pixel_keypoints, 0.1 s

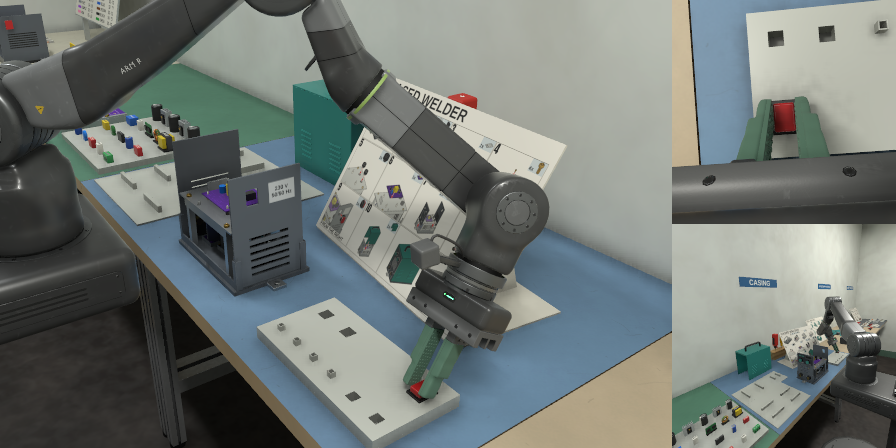R 100 183 767, -41 90 12, -57 -36 74, 17. Base. Camera 1339, 0 -90 -44

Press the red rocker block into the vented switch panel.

R629595500590738509579725492 B500500500
